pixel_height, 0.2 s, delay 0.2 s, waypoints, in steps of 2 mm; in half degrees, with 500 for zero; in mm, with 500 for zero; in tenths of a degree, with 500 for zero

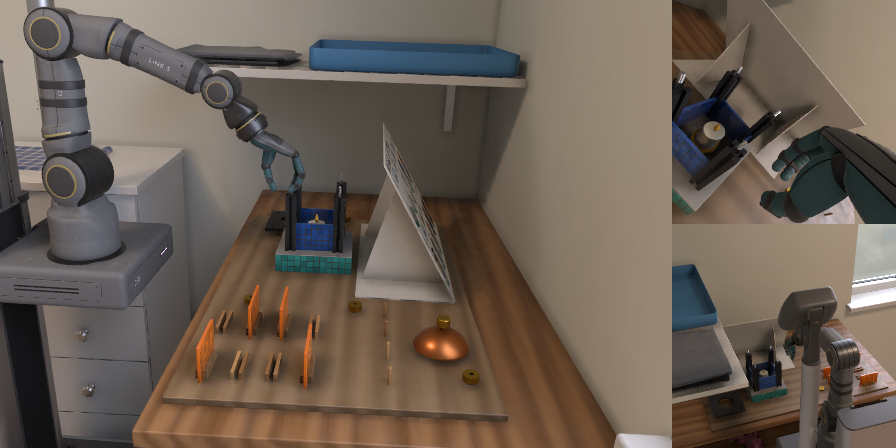R -94 339 1148, 3 100 -1, 100 -3 -1, 22, tips 13 22 104, 20 57 105, 5 57 106. Base. Camera 1344, 1 34 94, 100 -3 0

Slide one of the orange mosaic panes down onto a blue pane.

R269226477498499499501t500500500i500500500m500500500 B500500500
